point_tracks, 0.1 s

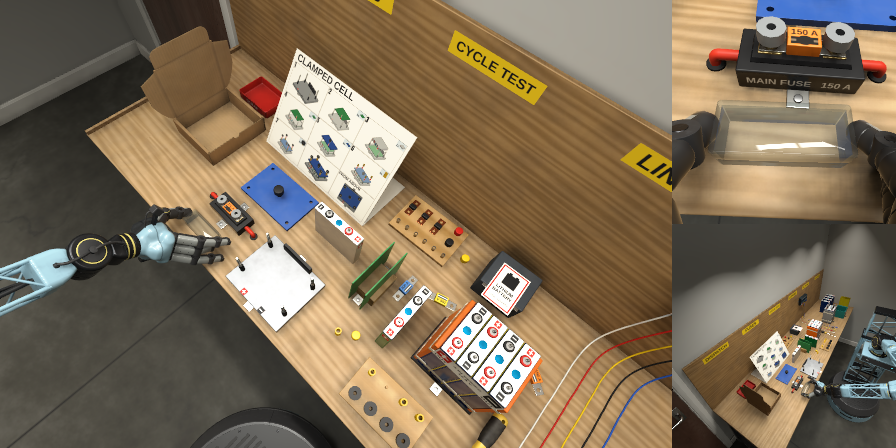R -371 10 982, 54 -21 81, 71 63 -31, 101, tips 0 -63 176, 30 95 177, 0 61 178, -30 95 176. Base. Camera 1712, 4 -45 -89
0: (155.6, 237.6, 0.884)
1: (184.4, 212.8, 1.001)
2: (211.1, 241.0, 0.963)
3: (0.000, -0.063, 0.176)
4: (0.030, 0.095, 0.177)
5: (0.000, 0.061, 0.178)
6: (-0.030, 0.095, 0.176)
base: (0.000, 0.000, 0.000)

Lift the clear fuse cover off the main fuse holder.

0: (156.0, 238.1, 0.884)
1: (184.6, 212.9, 0.999)
2: (210.9, 241.1, 0.965)
3: (0.000, -0.064, 0.176)
4: (0.030, 0.096, 0.176)
5: (0.000, 0.061, 0.179)
6: (-0.030, 0.096, 0.176)
